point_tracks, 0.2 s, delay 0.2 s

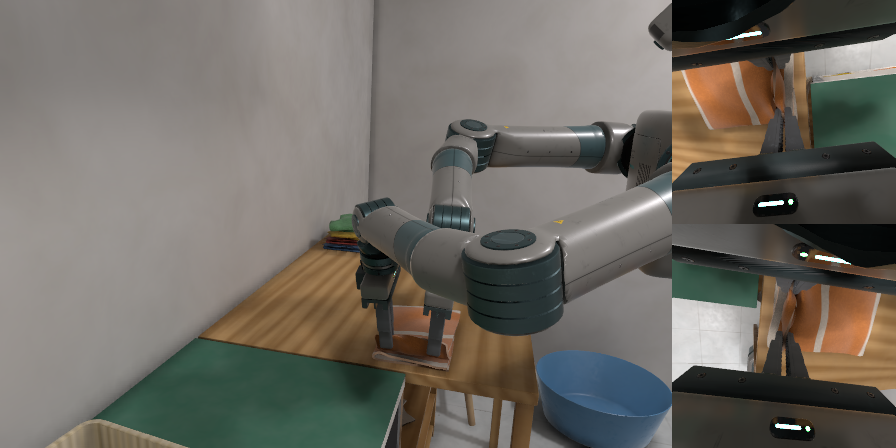R 187 232 960, 0 88 48, 29 -46 84, 7. L 99 224 984, 11 89 44, -28 46 -84, 5. Base. Camera 1254, 1 -97 -24
0: (440.1, 293.9, 0.902)
1: (432.6, 349.8, 0.949)
2: (434.4, 340.3, 0.971)
10: (381.5, 286.8, 0.931)
11: (384.8, 342.4, 0.973)
12: (387.3, 334.1, 0.994)
base: (0.000, 0.000, 0.000)

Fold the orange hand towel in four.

0: (440.2, 295.7, 0.902)
1: (432.4, 351.6, 0.948)
2: (434.3, 342.1, 0.971)
10: (381.6, 288.5, 0.932)
11: (384.8, 343.7, 0.975)
12: (387.3, 335.7, 0.995)
